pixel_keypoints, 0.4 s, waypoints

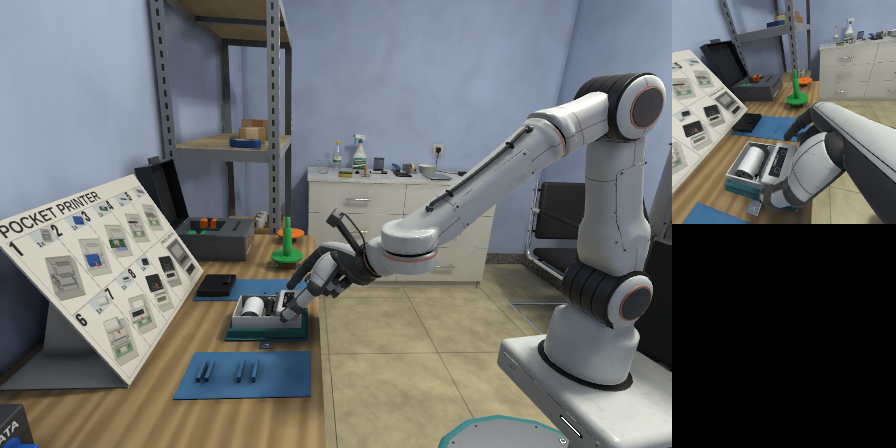R -90 149 721, -72 67 19, -5 -32 95, 68, tips 25 4 177, 22 124 178, 9 63 92, -14 60 82, -31 58 74. Camera 426, 4 -95 -30

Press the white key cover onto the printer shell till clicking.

R497541495454614499457584491t497501500i500504500m500499512r500499509l500498506
